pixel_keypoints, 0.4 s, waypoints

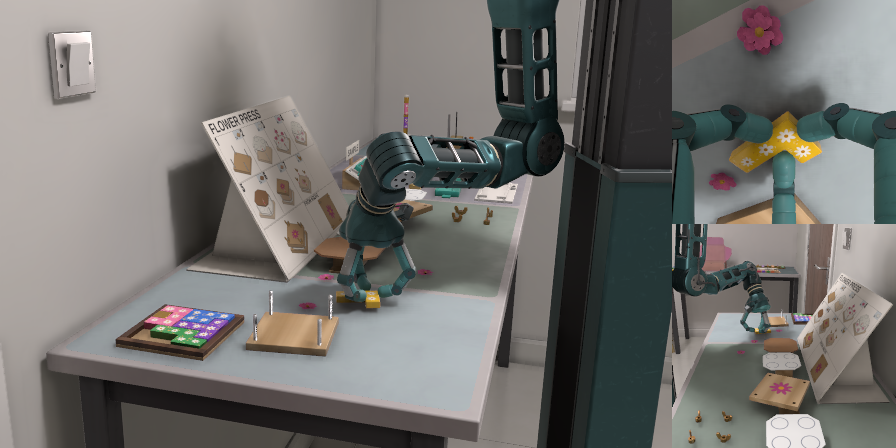R 54 114 1173, -1 96 28, 36 27 -90, 25, tips 0 -19 136, 17 10 136, -20 12 138. Base. Camera 449, 1 -96 -28

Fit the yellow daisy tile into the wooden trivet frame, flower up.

R546447486522553475526563484t500508494i486492490m515491490 B500500500
